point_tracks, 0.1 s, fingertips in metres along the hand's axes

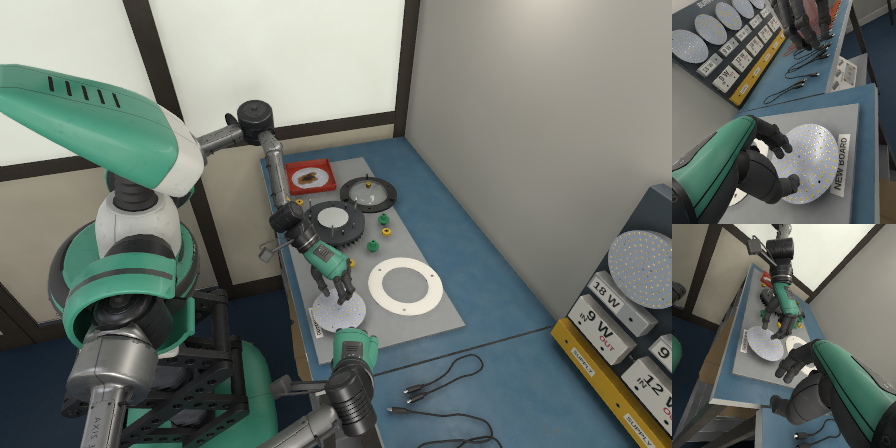R 19 260 735, 4 57 82, 7 -82 56, 24, tips 15 27 124, 24 66 125, 6 66 125, -10 40 65, -21 39 59. L -3 171 933, 18 80 58, -80 -22 55, 29, tips 15 -23 124, 24 -67 125, 6 -67 125, -10 -40 66, -21 -39 59. Base. Camera 1605, -1 -74 -67
0: (343.7, 340.5, 0.637)
1: (344.2, 372.8, 0.723)
2: (345.5, 349.2, 0.748)
3 thumb: (0.015, 0.027, 0.124)
4 index: (0.024, 0.066, 0.125)
5 middle: (0.006, 0.066, 0.125)
6 ring: (-0.010, 0.040, 0.065)
7 little: (-0.021, 0.039, 0.059)
10: (324.2, 257.0, 0.863)
11: (325.8, 291.0, 0.947)
12: (342.3, 297.6, 0.919)
13 thumb: (0.015, -0.023, 0.124)
14 index: (0.024, -0.067, 0.125)
15 middle: (0.006, -0.067, 0.125)
16 ring: (-0.010, -0.040, 0.066)
17 little: (-0.021, -0.039, 0.059)
base: (0.000, 0.000, 0.000)

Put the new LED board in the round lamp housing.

0: (348.1, 338.3, 0.649)
1: (347.6, 367.3, 0.739)
2: (347.0, 343.6, 0.763)
5 middle: (0.006, 0.067, 0.126)
6 ring: (-0.010, 0.040, 0.066)
10: (322.5, 254.5, 0.870)
11: (326.1, 289.7, 0.949)
12: (340.4, 296.0, 0.922)
13 thumb: (0.015, -0.027, 0.124)
14 index: (0.024, -0.066, 0.125)
15 middle: (0.006, -0.066, 0.125)
17 little: (-0.021, -0.039, 0.058)
